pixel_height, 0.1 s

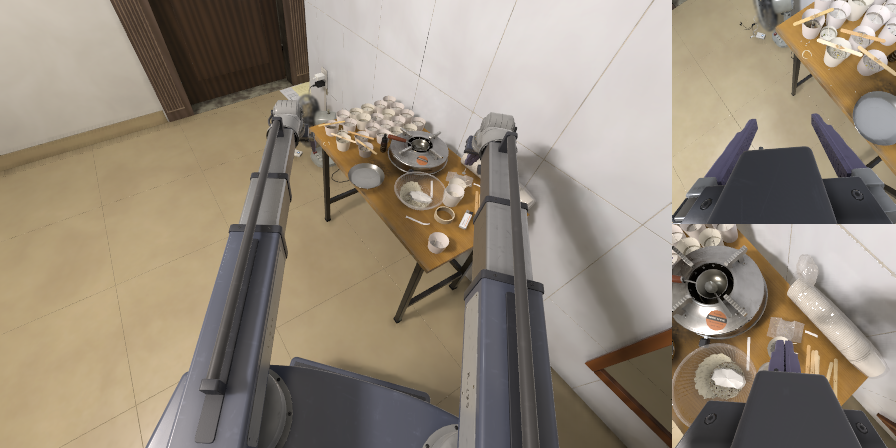R 426 662 758, 14 87 47, 96 0 -29, 1. L -120 660 824, 1 87 50, 100 0 -3, 80. Camera 799, 0 79 61, 100 0 0

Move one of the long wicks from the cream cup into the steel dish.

R456161137500495500499 L299147139
